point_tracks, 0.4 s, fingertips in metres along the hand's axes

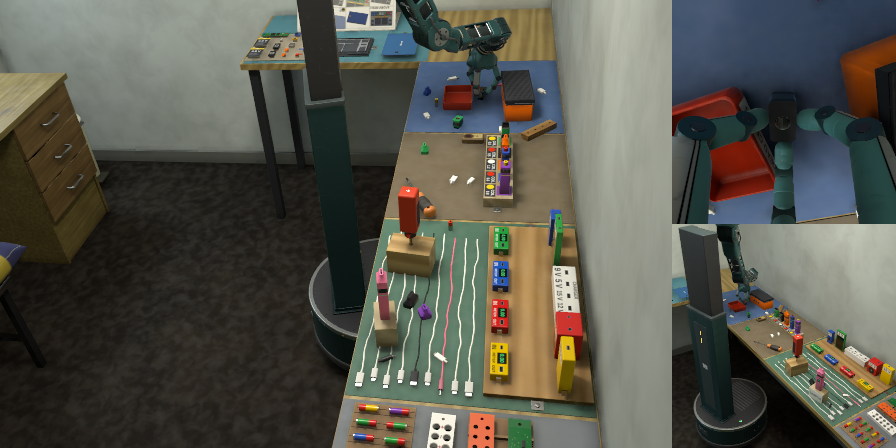R 487 -446 2327, 11 79 61, 53 48 -71, 30, tips 0 -25 151, 20 11 151, -20 11 151. Base. Camera 1148, -10 -79 -61
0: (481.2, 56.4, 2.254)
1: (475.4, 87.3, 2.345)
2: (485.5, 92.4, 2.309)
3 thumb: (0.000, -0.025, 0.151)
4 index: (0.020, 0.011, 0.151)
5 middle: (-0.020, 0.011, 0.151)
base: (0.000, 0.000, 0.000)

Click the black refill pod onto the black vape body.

0: (480.9, 57.3, 2.256)
1: (474.7, 87.9, 2.348)
2: (485.8, 93.5, 2.309)
3 thumb: (0.000, -0.026, 0.153)
4 index: (0.022, 0.013, 0.153)
5 middle: (-0.022, 0.013, 0.153)
base: (0.000, 0.000, -0.001)
